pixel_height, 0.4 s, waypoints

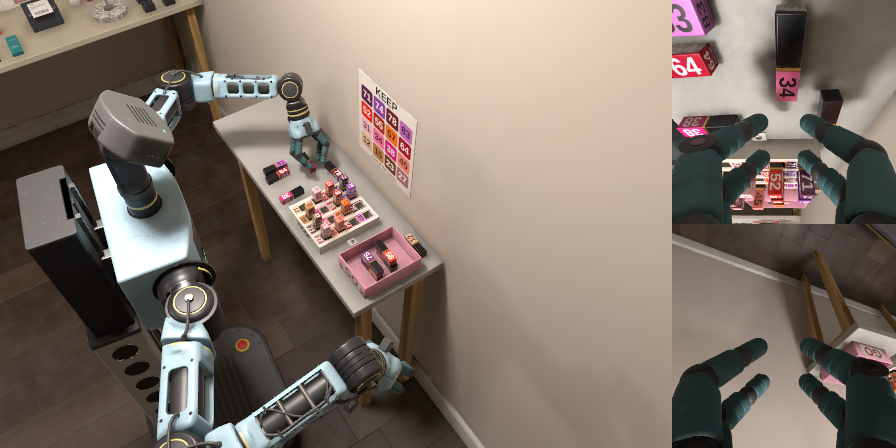R 60 1042 472, 28 88 37, -80 0 60, 27, tips 19 -22 131, 19 21 131, -19 21 131, -19 -21 131. L -112 1167 1167, 22 89 -39, 87 0 50, 26, tips 19 21 131, 19 -21 131, -19 -21 131, -19 21 131. Base. Camera 1228, -3 78 62, 100 4 0

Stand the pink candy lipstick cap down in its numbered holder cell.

R387366186500500500501t500500500i500500500m500500500r500500500 L313167025500502500499t500499500i500500500m500500500r500500500
